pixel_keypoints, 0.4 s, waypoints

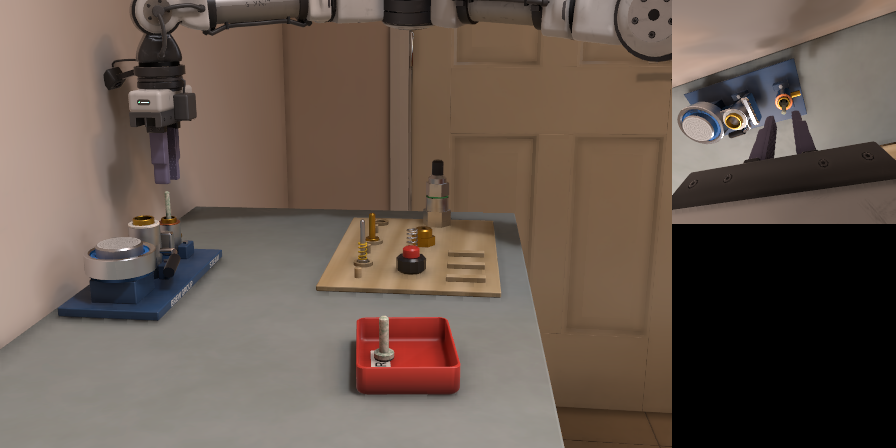R -241 -72 1145, 2 97 25, 22 -25 94, 23. Base. Camera 360, -2 -97 -26

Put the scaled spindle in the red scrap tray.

R325339509325467510338458509
